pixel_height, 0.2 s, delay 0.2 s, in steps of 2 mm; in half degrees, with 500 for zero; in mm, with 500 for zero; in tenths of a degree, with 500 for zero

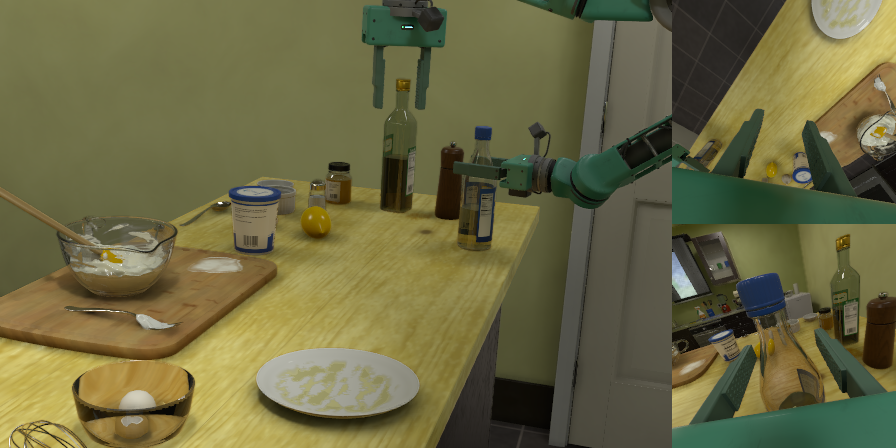R 265 333 1767, -87 0 49, 49 0 87, 78. L 98 173 1342, 0 100 0, -99 0 -14, 50. Base. Camera 1404, 1 25 97, 100 -4 0

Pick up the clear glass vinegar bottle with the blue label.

R465168531500500500501
